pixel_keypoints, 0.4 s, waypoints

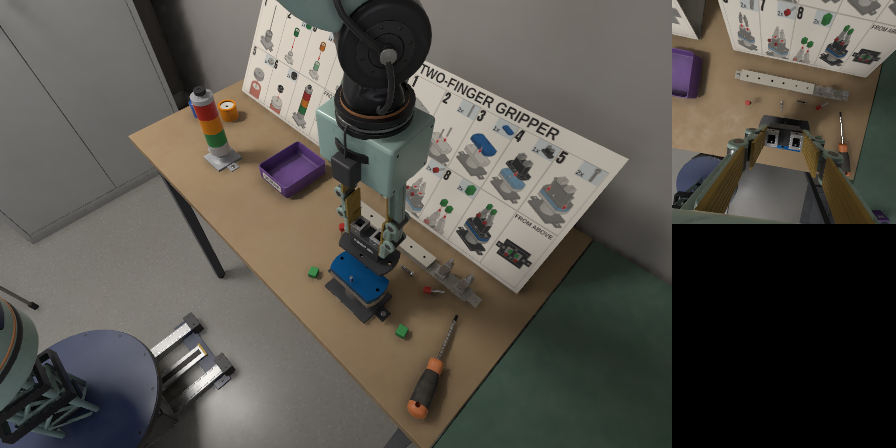R 57 11 626, 5 58 81, 73 53 -43, 63. Base. Camera 687, -1 -60 -80

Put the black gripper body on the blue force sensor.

R527466499508516495540555501 B500500500
